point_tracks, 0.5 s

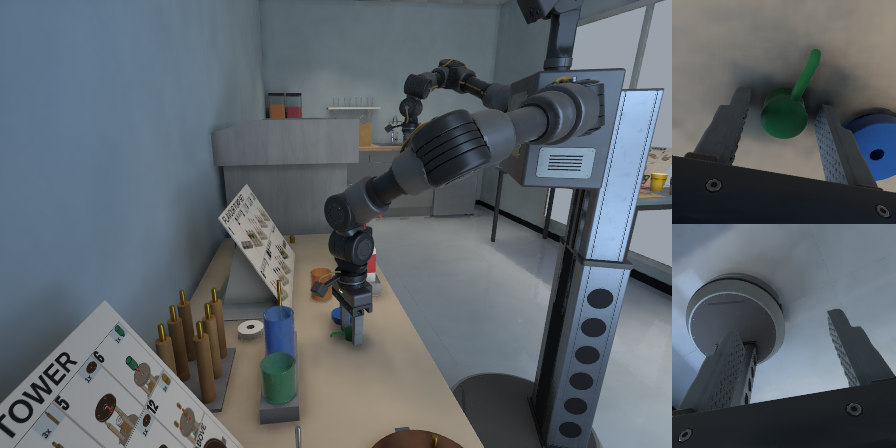R 287 -243 1434, 1 96 29, 13 -29 95, 64. L 34 243 815, 1 96 29, -40 -26 88, 50. Base. Camera 486, -1 -96 -29
0: (408.8, 130.7, 1.399)
1: (407.7, 163.2, 1.394)
2: (406.6, 160.5, 1.474)
10: (350.1, 282.3, 0.780)
11: (343.5, 322.9, 0.845)
12: (357.1, 339.1, 0.784)
base: (0.000, 0.000, 0.000)

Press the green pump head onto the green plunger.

0: (408.8, 130.6, 1.399)
1: (407.8, 163.2, 1.394)
2: (406.6, 160.5, 1.474)
10: (350.2, 282.3, 0.780)
11: (346.1, 325.9, 0.833)
12: (354.2, 335.6, 0.796)
